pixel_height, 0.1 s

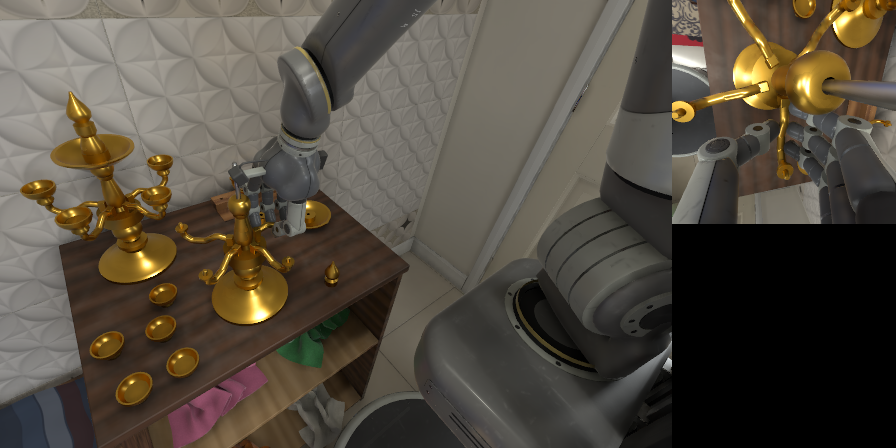R -82 393 477, -24 96 13, -57 -25 78, 6, tips 0 -17 175, 30 14 178, 0 13 177, -30 11 178. Base. Camera 571, 5 63 77, 100 -8 0

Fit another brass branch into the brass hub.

R274220177500500500494t500518492i500490496m500491496r500491496 B500500500
